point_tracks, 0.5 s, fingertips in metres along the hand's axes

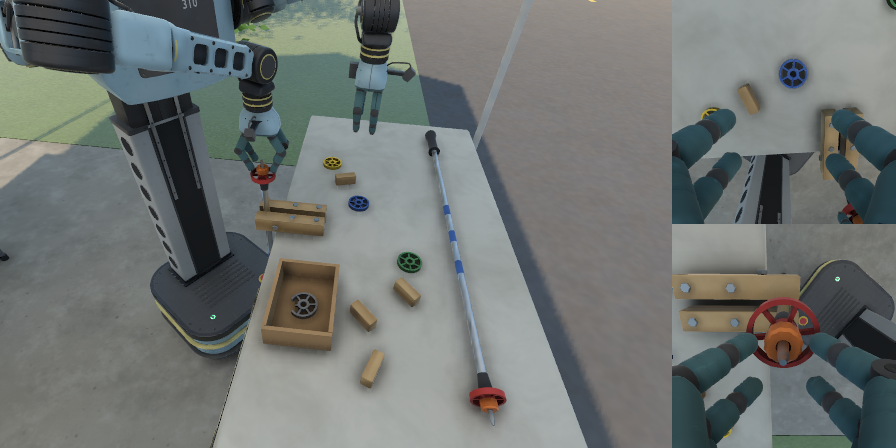R -167 -145 819, -6 72 69, -100 -9 1, 35, tips 19 -26 131, 19 26 131, -19 25 131, -19 -25 131. L 71 -248 832, -6 72 69, -16 67 -72, 67, tips 19 41 131, 19 -42 131, -19 -41 131, -19 41 131. Base. Camera 1399, 6 -72 -69
0: (258.0, 111.8, 0.736)
1: (274.7, 161.5, 0.818)
2: (250.9, 159.4, 0.819)
3 thumb: (0.019, -0.026, 0.131)
4 index: (0.019, 0.026, 0.131)
5 middle: (-0.019, 0.025, 0.131)
6 ring: (-0.019, -0.025, 0.131)
10: (371.9, 65.2, 0.749)
11: (363.2, 126.5, 0.801)
12: (367.0, 109.6, 0.863)
13 thumb: (0.019, 0.041, 0.131)
14 index: (0.019, -0.042, 0.131)
15 middle: (-0.019, -0.041, 0.131)
16 ring: (-0.019, 0.041, 0.131)
base: (0.000, 0.000, 0.000)

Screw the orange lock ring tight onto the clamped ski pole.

0: (248.0, 114.3, 0.726)
1: (258.9, 157.0, 0.828)
2: (248.4, 170.0, 0.789)
6 ring: (-0.019, -0.024, 0.131)
10: (371.8, 65.1, 0.749)
11: (363.2, 126.5, 0.800)
12: (367.0, 109.5, 0.863)
